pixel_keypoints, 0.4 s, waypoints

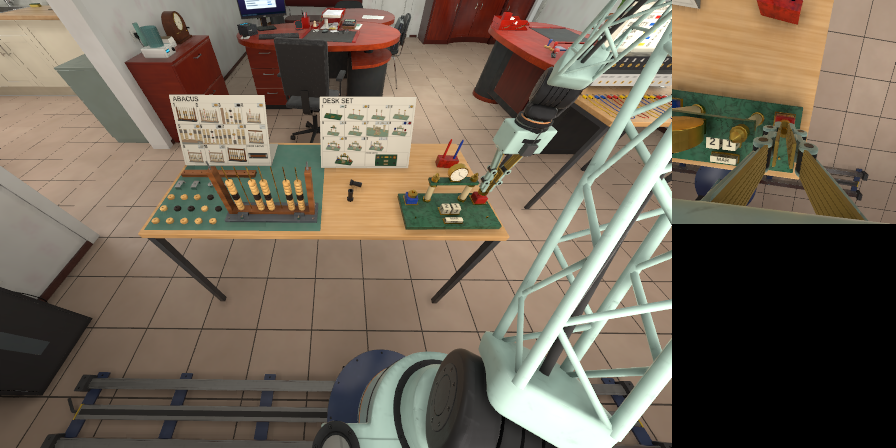R 581 -149 857, 0 62 78, 100 0 1, 11. Base. Camera 1447, 0 -62 -79

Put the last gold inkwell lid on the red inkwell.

R666405512646444511651444511
